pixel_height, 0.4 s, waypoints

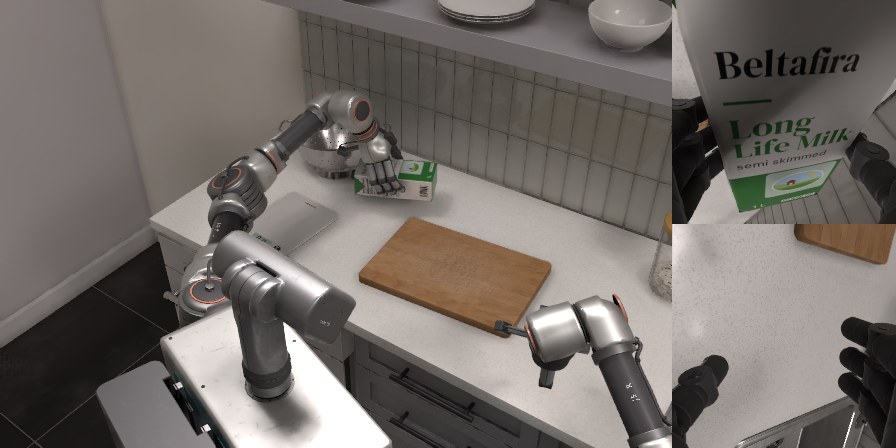R 331 1023 946, 21 79 58, 27 -62 74, 82, tips 0 -51 145, 23 48 147, 0 49 147, -23 49 147. L 91 1047 1565, 43 89 17, 20 -28 94, 85, tips 0 52 146, 23 -51 147, 0 -50 147, -23 -48 147. Base. Camera 1149, -3 61 79, 100 5 0

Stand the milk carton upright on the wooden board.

R551349127500500500501t500500500i500500500m500500500r500500500 L394171114499500500485t500471497i500519499m500517499r500516499 B500500500
